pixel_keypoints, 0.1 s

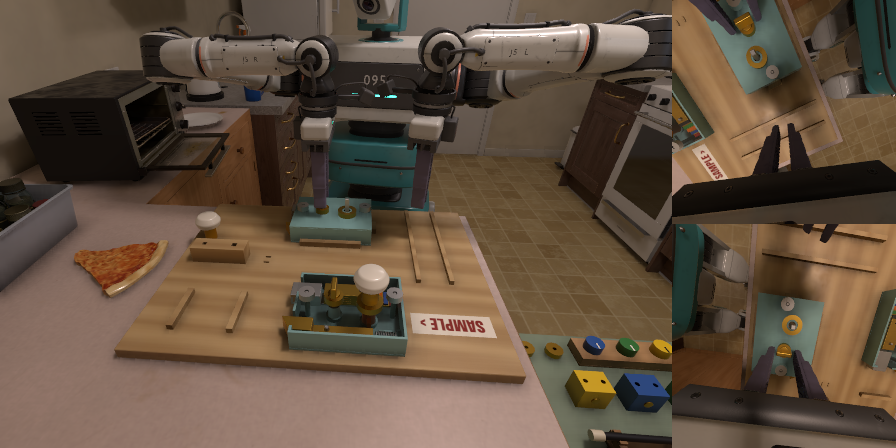R -30 -56 722, 0 85 53, -8 53 -85, 35. L 161 -49 686, 0 84 54, 37 -50 78, 15. Base. Camera 1331, 0 -85 -53

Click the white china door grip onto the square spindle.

R472360482477435496472461469 L590371500 B500500500
